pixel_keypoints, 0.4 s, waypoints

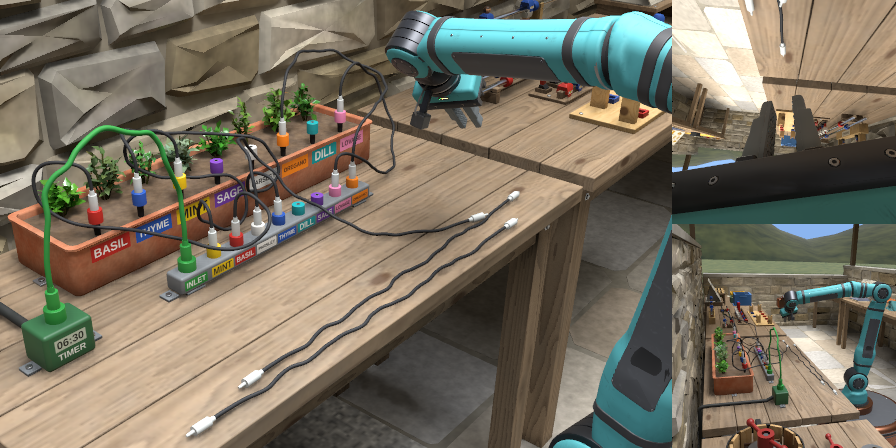R 237 -184 1489, 48 44 76, -84 -1 54, 19. Camera 1527, 1 -89 -46

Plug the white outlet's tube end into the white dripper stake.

R601371555644424540630415545
